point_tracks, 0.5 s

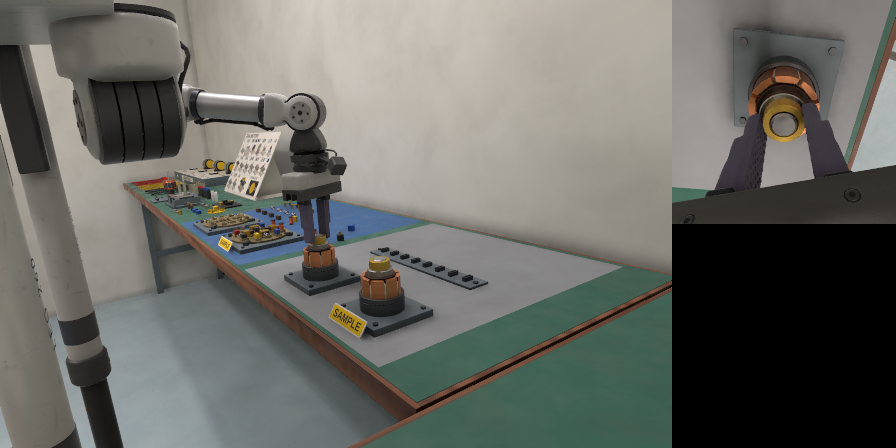R -36 19 858, 8 97 23, -65 23 -73, 30. Base. Camera 305, -8 -97 -23
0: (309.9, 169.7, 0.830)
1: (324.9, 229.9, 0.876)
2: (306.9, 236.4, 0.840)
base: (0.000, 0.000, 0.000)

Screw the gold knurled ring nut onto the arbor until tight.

0: (309.9, 169.8, 0.830)
1: (321.4, 233.1, 0.854)
2: (311.2, 233.3, 0.860)
